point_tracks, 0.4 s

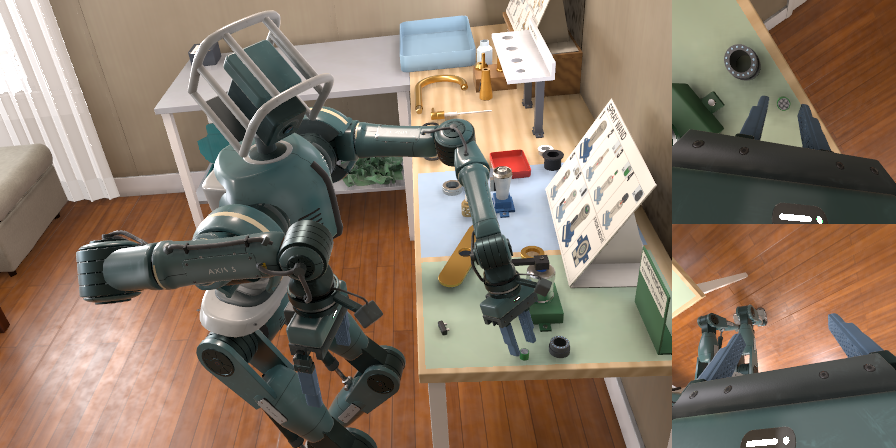R -10 205 955, 13 82 55, -34 56 -75, 110. L 374 239 1336, 35 89 29, -76 45 -47, 40. Base. Camera 1023, -13 -82 -55
0: (315.6, 302.5, 0.889)
1: (343.0, 334.4, 1.004)
2: (311.8, 400.2, 0.906)
10: (504.5, 290.4, 1.301)
11: (511.5, 350.0, 1.322)
12: (530.2, 334.2, 1.350)
base: (0.000, 0.000, 0.000)

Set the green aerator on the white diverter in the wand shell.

10: (506.0, 295.9, 1.306)
11: (513.2, 355.3, 1.326)
12: (531.7, 339.4, 1.354)
